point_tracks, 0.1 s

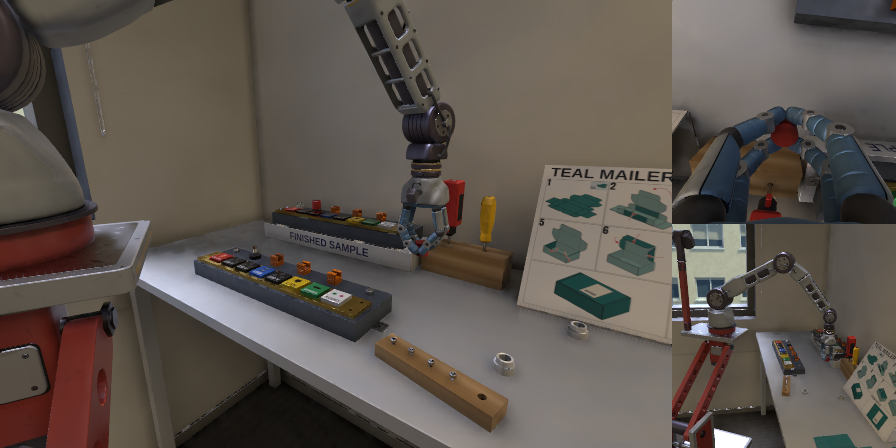R 186 47 705, 2 97 26, -86 -11 50, 0, tips 19 -5 145, 18 9 145, -18 8 145, -18 -8 145. Camera 324, -1 -97 -25
0: (423.9, 189.6, 0.674)
1: (425.9, 245.6, 0.700)
2: (416.7, 244.3, 0.710)
3: (0.019, -0.005, 0.145)
4: (0.018, 0.009, 0.145)
5: (-0.018, 0.008, 0.145)
6: (-0.018, -0.008, 0.145)

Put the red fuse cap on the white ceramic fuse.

0: (394.6, 183.5, 0.687)
1: (397.4, 238.5, 0.715)
2: (388.2, 237.8, 0.720)
3: (0.018, 0.002, 0.142)
4: (0.018, -0.003, 0.140)
5: (-0.018, -0.002, 0.141)
6: (-0.018, 0.002, 0.140)
